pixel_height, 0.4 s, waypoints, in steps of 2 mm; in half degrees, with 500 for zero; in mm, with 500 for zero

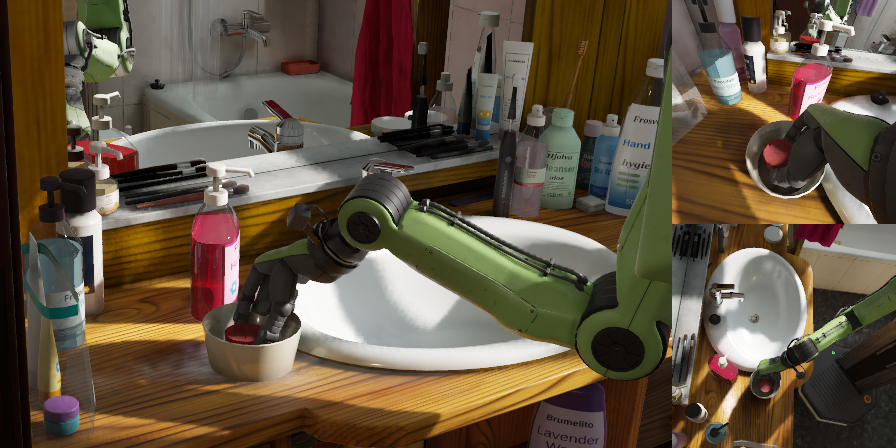R -68 600 1159, -38 89 -26, -44 7 90, 26, tips 14 18 124, 16 74 126, 6 45 63, -10 43 56. Camera 1477, 2 37 93, 100 -5 0

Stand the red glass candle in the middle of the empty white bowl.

R249334438500500500507t500495500i500505500m500500500r500499500
